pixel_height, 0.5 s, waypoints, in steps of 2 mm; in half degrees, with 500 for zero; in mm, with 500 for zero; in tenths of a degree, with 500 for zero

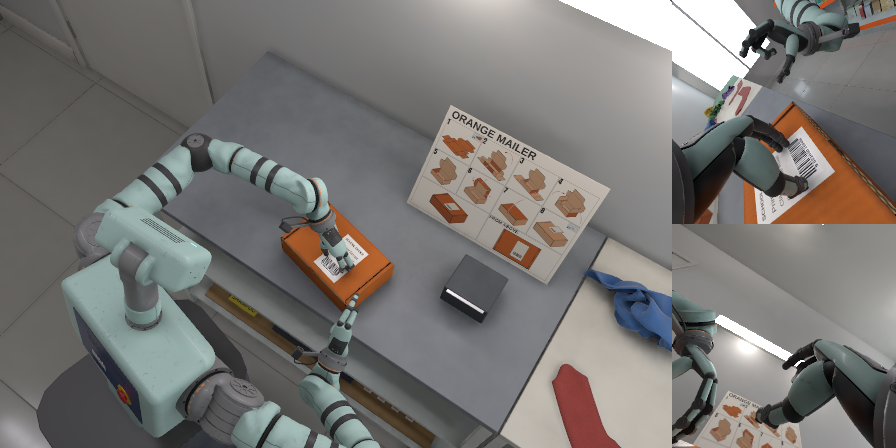R 52 1327 532, 36 6 93, 21 -98 -2, 40, tips 13 3 104, 13 75 105, 6 36 62. L 14 1394 670, 1 100 0, -70 1 72, 46, tips 12 -10 104, 17 -67 105, 3 -70 106. Base. Camera 2300, 1 87 48, 100 -1 0

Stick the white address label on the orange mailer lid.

R356306489500501500501t500500500i500500500m500500500 L322256451500501502498t500499500i500499500m501502500 B500500500
